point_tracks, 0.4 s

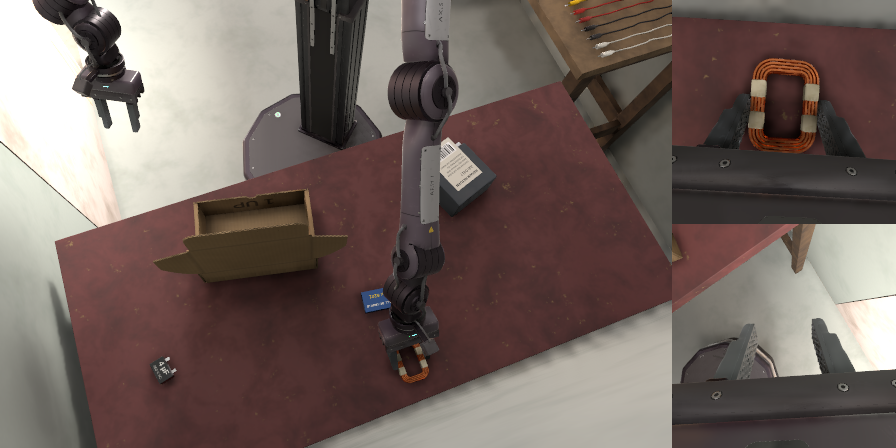R -452 -212 1125, -8 67 74, -99 -14 1, 50. L 155 280 1116, 13 75 65, -95 28 -14, 61. Base. Camera 1975, 3 -35 -94
0: (107.3, 72.4, 1.036)
1: (136.8, 124.6, 1.124)
2: (104.3, 120.2, 1.125)
10: (406.9, 320.7, 1.038)
11: (391.2, 362.8, 1.110)
12: (427.0, 350.6, 1.122)
base: (0.000, 0.000, 0.000)

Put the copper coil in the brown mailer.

0: (107.3, 72.5, 1.036)
1: (136.8, 124.6, 1.124)
2: (104.3, 120.2, 1.125)
10: (407.4, 320.8, 1.033)
11: (392.8, 362.7, 1.106)
12: (426.1, 351.3, 1.117)
